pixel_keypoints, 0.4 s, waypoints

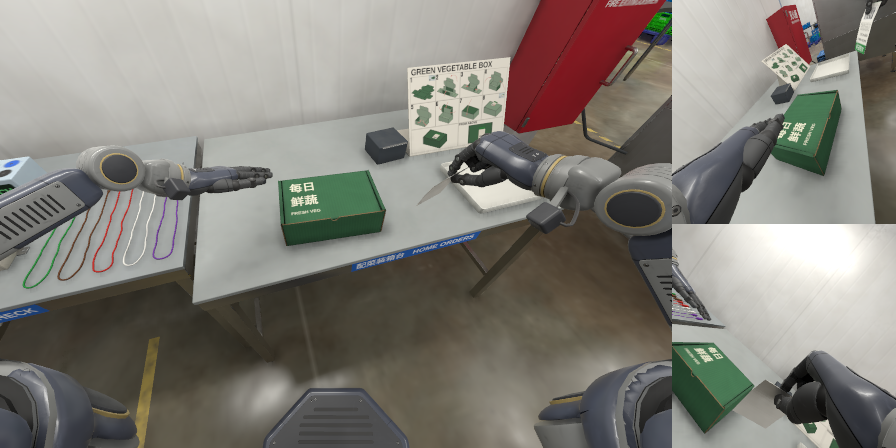R 226 -92 474, -28 16 95, -43 -90 2, 0, tips 16 43 123, 16 53 125, 6 45 63, -10 43 56, -22 42 51. L -210 -36 573, 26 61 75, -54 73 -41, 29, tips 55 -104 74, 26 -142 99, 4 -154 102, -18 -145 97, -40 -123 85. Base. Head 0 50. Camera 589, 0 -64 -77

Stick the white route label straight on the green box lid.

R566418713541430673540417666t503509497i502487495m500500500r500499500l501500501 L396391563404467546424451549t500500500i501498497m500500500 B500500500 E500499
